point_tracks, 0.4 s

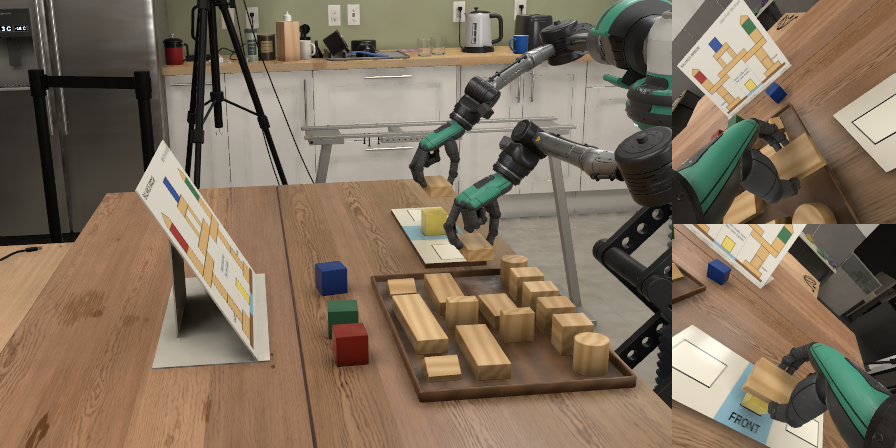R 228 -98 1932, 1 96 28, -99 4 -9, 46, tips 15 16 124, 24 77 125, 7 77 125, -10 43 56, -22 42 51. L 265 31 1637, 2 96 28, 99 -5 9, 46, tips 15 -16 124, 24 -77 125, 6 -77 125, -10 -43 56, -22 -42 51. Base. Camera 580, -2 -96 -28
0: (436.4, 127.4, 1.899)
1: (449.7, 179.2, 1.935)
2: (421.1, 180.3, 1.929)
3: (0.015, 0.016, 0.124)
4: (0.024, 0.077, 0.125)
5: (0.007, 0.077, 0.125)
6: (-0.010, 0.043, 0.056)
7: (-0.022, 0.042, 0.051)
10: (473.9, 178.6, 1.604)
11: (489.4, 238.4, 1.640)
12: (455.8, 240.2, 1.634)
13: (0.015, -0.016, 0.124)
14: (0.024, -0.077, 0.125)
15: (0.006, -0.077, 0.125)
16: (-0.010, -0.043, 0.056)
17: (-0.022, -0.042, 0.051)
base: (0.000, 0.000, 0.000)

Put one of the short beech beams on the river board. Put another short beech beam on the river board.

0: (427.3, 133.5, 1.998)
1: (437.1, 182.8, 2.034)
2: (416.0, 183.6, 2.029)
3: (0.016, 0.031, 0.122)
4: (0.024, 0.070, 0.124)
5: (0.006, 0.070, 0.123)
7: (-0.021, 0.042, 0.051)
10: (459.7, 171.5, 1.705)
11: (471.1, 228.2, 1.740)
12: (446.3, 229.4, 1.736)
13: (0.016, -0.030, 0.122)
14: (0.023, -0.070, 0.124)
15: (0.006, -0.070, 0.124)
17: (-0.021, -0.042, 0.051)
